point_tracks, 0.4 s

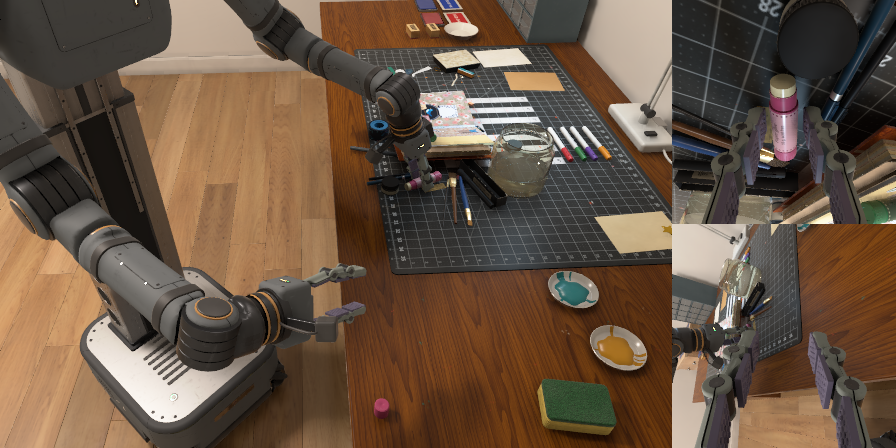R 22 95 762, 72 -12 69, 0 98 18, 42. L 186 -100 1179, 31 62 72, -46 -57 68, 32. Camera 755, 0 -73 -68
0: (284.1, 310.2, 0.679)
1: (350.9, 269.2, 0.756)
2: (350.5, 311.4, 0.767)
10: (409.0, 136.4, 1.092)
11: (413.8, 171.0, 1.196)
12: (427.4, 183.1, 1.161)

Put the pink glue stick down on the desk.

0: (284.2, 310.1, 0.679)
1: (350.9, 269.0, 0.756)
2: (350.6, 311.2, 0.767)
10: (408.6, 133.9, 1.088)
11: (413.4, 168.8, 1.192)
12: (427.1, 180.9, 1.157)
